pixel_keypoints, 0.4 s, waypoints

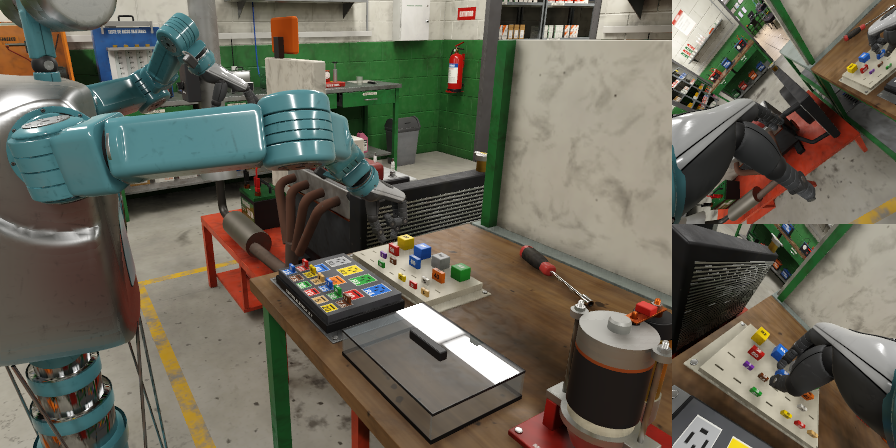R 108 22 1037, 9 92 39, 87 -27 42, 4, tips 15 33 124, 16 61 125, 7 43 74. L -237 -239 1170, 2 93 36, -87 19 -45, 96, tips 15 12 123, 21 -106 124, 4 -106 125. Base. Camera 480, -2 -93 -36

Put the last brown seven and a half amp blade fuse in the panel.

R553466522551547521560542521t500500500i499501500m500500499 L395268500375351500422344500 B500500500
